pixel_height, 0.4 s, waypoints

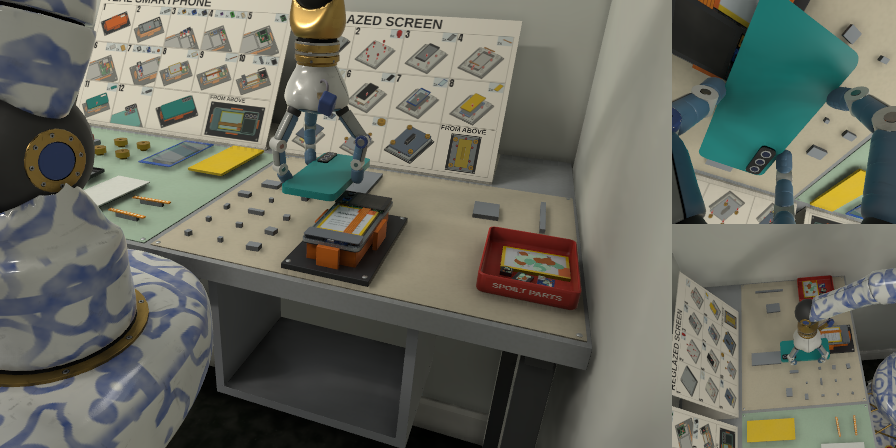R -22 254 735, 0 100 1, -94 0 34, 92, tips 0 -63 146, 41 26 146, -43 25 146. Base. Camera 324, 1 42 91, 100 -3 0

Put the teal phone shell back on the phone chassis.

R331183070498503500485t501518500i491485498m502493499 B500500500
